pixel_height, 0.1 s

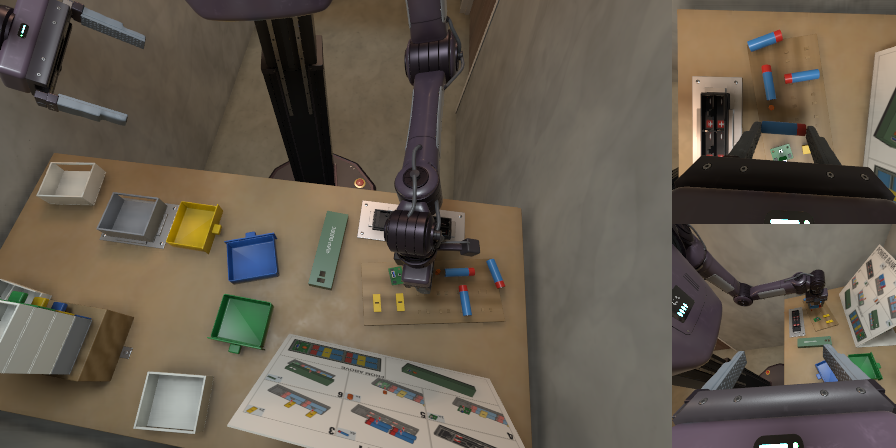R -304 357 379, 81 59 3, -10 19 -98, 110. L 152 723 202, 29 96 -4, -22 2 -98, 64. Base. Camera 806, -4 92 40, 100 5 0

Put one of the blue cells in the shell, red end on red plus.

R126076449500500500500 L430256090503540506495 B500500500
